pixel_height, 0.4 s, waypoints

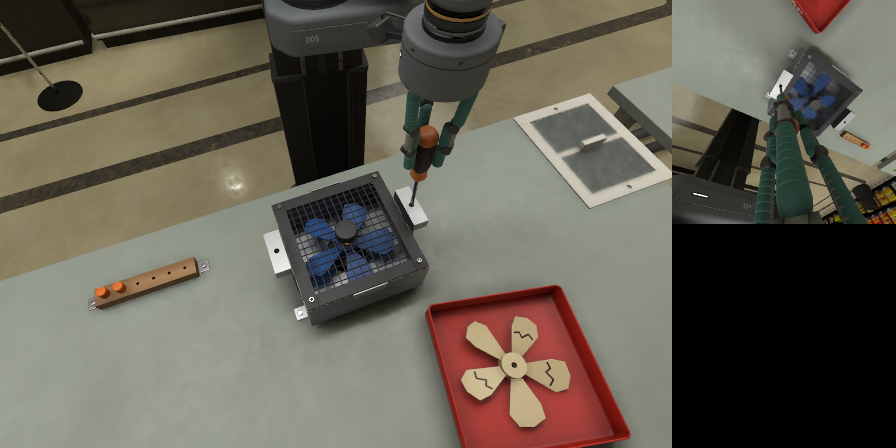R 110 437 372, 0 100 0, 7 0 -100, 33. Base. Camera 687, -4 86 50, 100 4 0

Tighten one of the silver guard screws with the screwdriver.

R425127290500441500491 B500500500
